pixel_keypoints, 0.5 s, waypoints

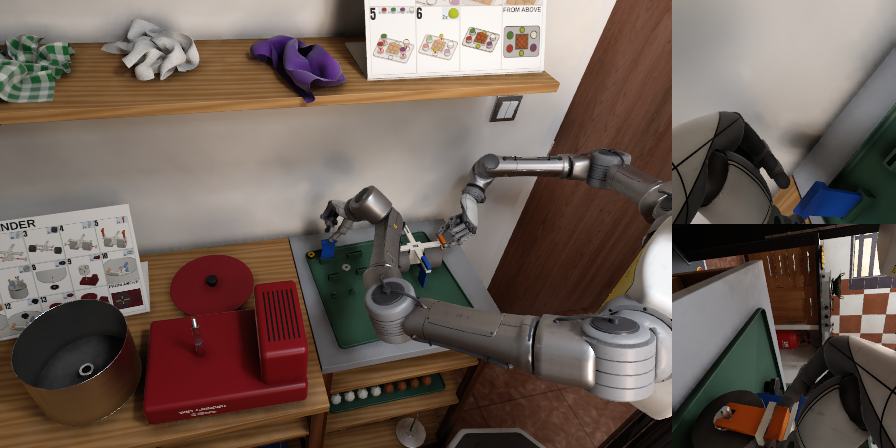R 329 47 1450, -76 59 27, 24 64 -73, 18, tips 15 27 134, 16 73 135, 7 49 68, -11 47 60. L -17 28 1399, -45 72 52, 26 67 -70, 15, tips 15 -29 134, 16 -73 136, 7 -46 80, -11 -43 71. Base. Camera 1915, 7 -73 -67

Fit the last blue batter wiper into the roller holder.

R639487500605517496608525503t501528491i505473490m500499501r500500500 L511469505495522501490508505t500500500i500500500m500500500r500500500 B500500500
